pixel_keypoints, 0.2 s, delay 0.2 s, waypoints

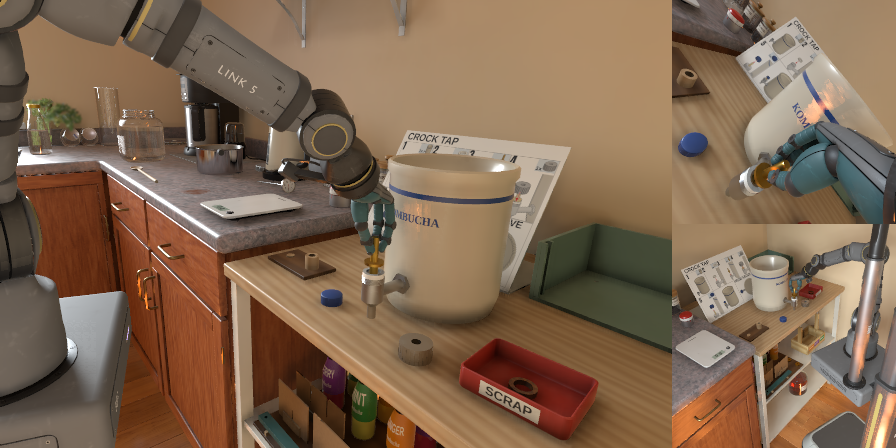R 56 32 631, 5 94 33, 67 -28 69, 4, tips 13 32 104, 20 49 105, 6 48 105. Base. Camera 1203, 3 -96 -28

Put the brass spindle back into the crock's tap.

R535424507533545509541539504t501509497i500496499m500496498 B500500500
